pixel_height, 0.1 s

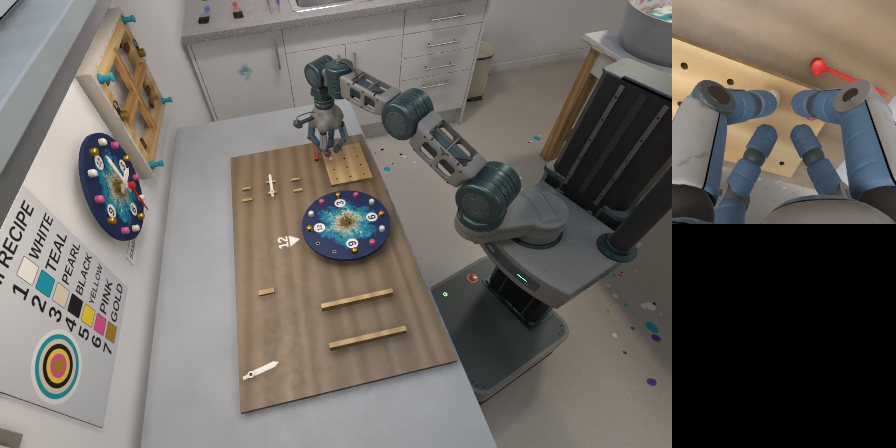R -70 767 951, 1 100 0, 21 0 98, 25, tips 0 -22 158, 22 0 157, 0 22 158, -22 0 157. Base. Camera 839, -5 77 63, 100 6 0

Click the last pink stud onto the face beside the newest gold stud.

R327145054500500501501t500500500i500500500m500500499r500500500 B500500500
